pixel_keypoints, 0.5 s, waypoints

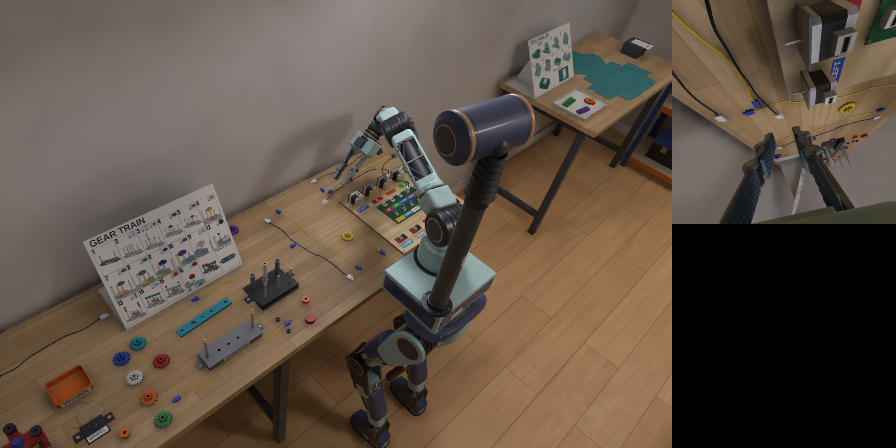R 23 -180 1997, -58 81 12, 68 56 -48, 32. Base. Camera 1384, 9 -70 -71

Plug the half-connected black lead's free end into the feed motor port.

R520400510497432509506442509 B500500500
